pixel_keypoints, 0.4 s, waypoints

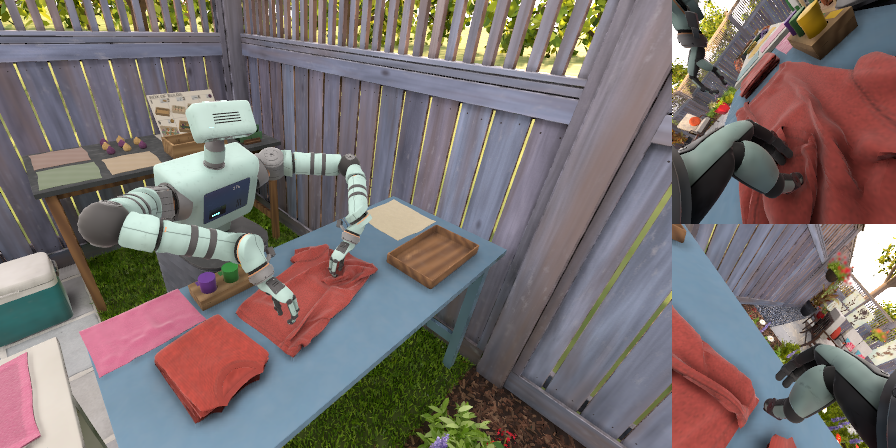R -129 234 854, 3 87 49, 82 26 -51, 26, tips 13 20 104, 18 58 105, 3 59 105. L 4 164 1160, -4 85 53, 57 -41 71, 22, tips 13 -22 104, 18 -56 105, 3 -56 105. Base. Camera 775, 4 -85 -53

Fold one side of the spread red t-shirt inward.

R444579500t500499500i500500500m500500500 L502528502503566498498573505t500498500i500504500m500503500 B500500500
